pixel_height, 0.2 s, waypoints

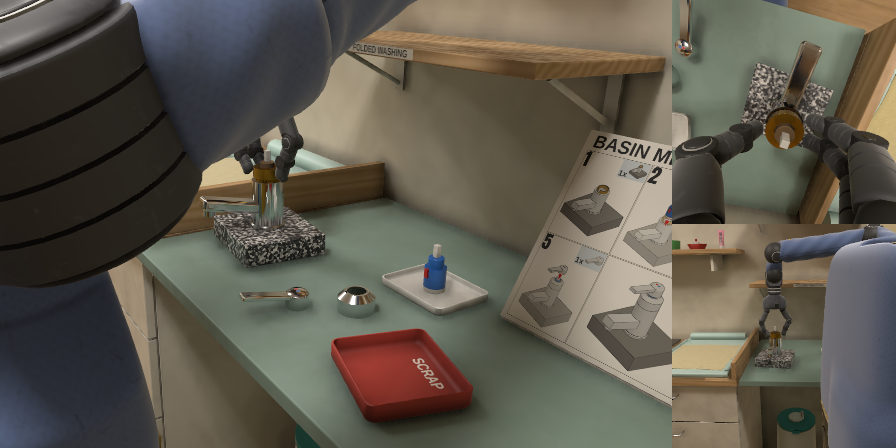R -111 284 1097, 0 100 0, -69 0 72, 54, tips 0 -39 177, 15 38 178, -15 37 178. Camera 439, 1 34 94, 100 -3 0

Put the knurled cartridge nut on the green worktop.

R267164155500545500501t500500500i500500500m500499500
